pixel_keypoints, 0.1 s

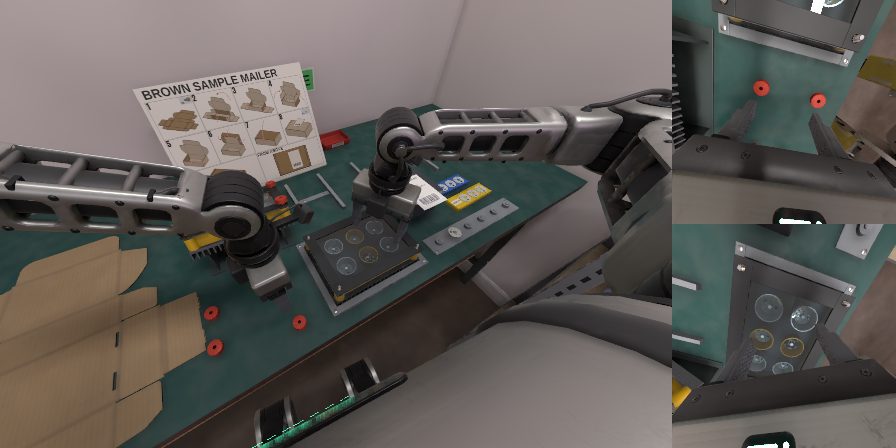R 88 8 480, 0 65 76, 86 39 -32, 84. L -109 112 411, 2 64 77, 49 67 -56, 74. Base. Head -23 50. Camera 461, 0 -64 -77

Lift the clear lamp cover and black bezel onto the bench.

R573429545539477547578514522 L442518543467606533447543537 B500500500
